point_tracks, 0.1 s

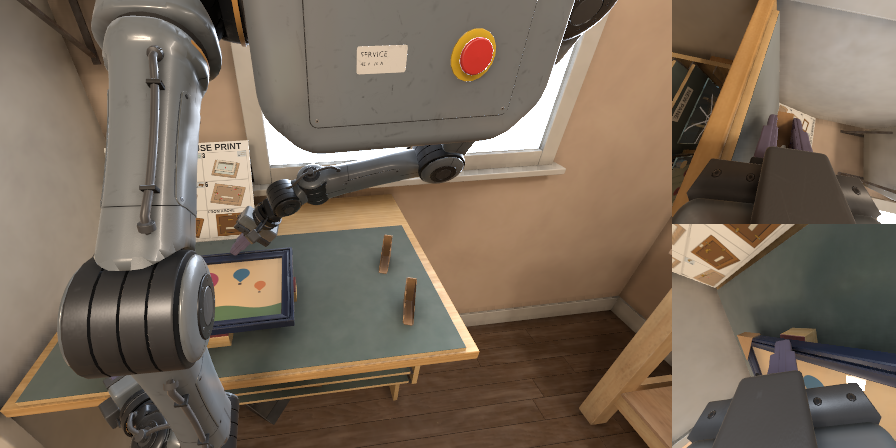R -261 64 847, -67 60 44, 74 53 42, 0. L -407 261 595, -76 -26 60, -9 -86 -49, 21. Base. Camera 598, -2 -83 -55
0: (261.6, 219.8, 0.795)
1: (232.1, 245.3, 0.843)
2: (238.7, 249.1, 0.851)
10: (140.2, 403.0, 0.524)
11: (109.4, 357.2, 0.585)
12: (118.9, 371.6, 0.605)
base: (0.000, 0.000, 0.000)

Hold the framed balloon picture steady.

0: (261.6, 221.2, 0.797)
1: (232.3, 246.8, 0.846)
2: (239.0, 250.5, 0.854)
10: (144.0, 399.6, 0.529)
11: (113.5, 355.4, 0.591)
12: (121.8, 368.2, 0.609)
